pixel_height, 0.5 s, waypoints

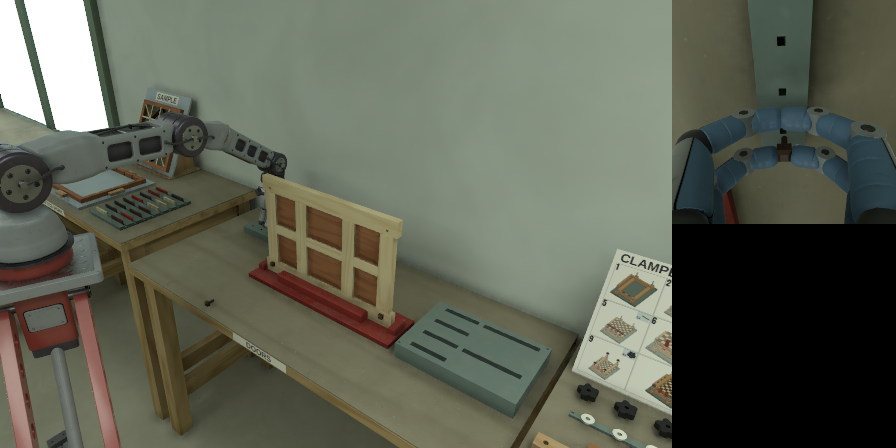R -203 822 1563, 1 100 1, 63 -2 78, 0, tips 19 -7 129, 18 4 129, -18 12 130, -18 -12 130. Base. Camera 872, 0 45 89, 100 -1 0

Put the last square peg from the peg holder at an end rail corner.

R284208151522519503500t500514490i500479483m500478485r500522485
